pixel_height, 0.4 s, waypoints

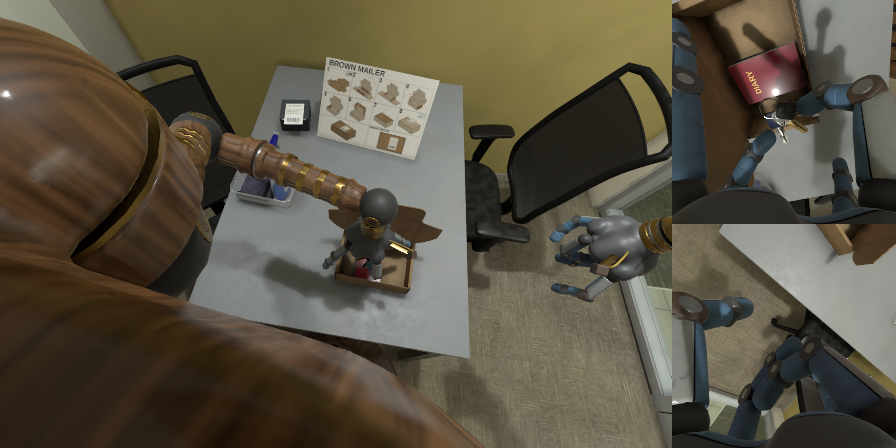R 511 668 233, -25 96 9, 25 -3 97, 103, tips 0 -60 179, -25 0 113, 0 63 179, 14 0 154. L 87 843 316, 0 100 0, 27 0 -96, 41, tips 0 33 164, 128 0 172, -1 -28 162, -122 0 174. Base. Head 32 64. Camera 1003, 0 90 44, 100 0 0

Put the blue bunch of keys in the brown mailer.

R558261334500500500501t500500500i499500500m500501501r502500499 L365255093500500499485t500497499i505500497m500505497r500500500 B500500500
